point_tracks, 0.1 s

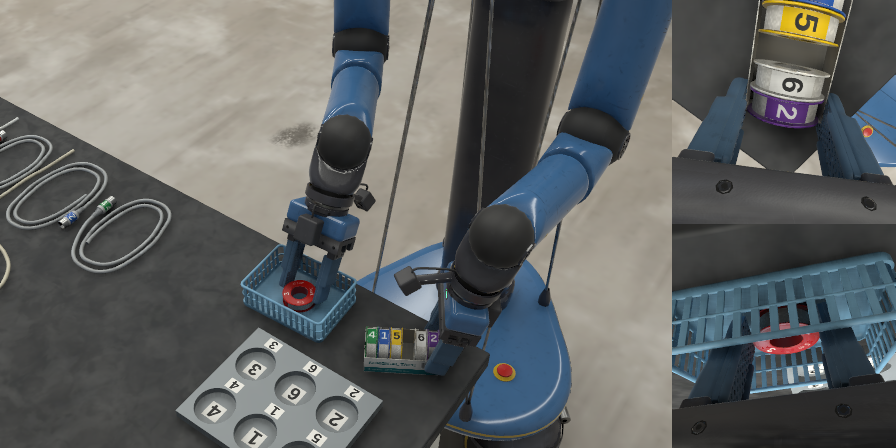R -46 90 1177, -26 92 31, 84 37 -40, 49. L 137 168 1090, -25 69 68, 6 -69 72, 52. Camera 900, 0 -73 -69
0: (324.5, 209.4, 1.140)
1: (284.6, 275.3, 1.191)
2: (323.1, 294.2, 1.163)
10: (468.1, 290.7, 1.008)
11: (435.1, 325.4, 1.116)
12: (436.5, 368.1, 1.064)

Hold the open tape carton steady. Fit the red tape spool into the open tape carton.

0: (322.0, 200.9, 1.128)
1: (287.4, 269.9, 1.179)
2: (320.2, 285.5, 1.153)
10: (468.1, 290.8, 1.008)
11: (435.1, 327.4, 1.114)
12: (436.4, 366.3, 1.066)
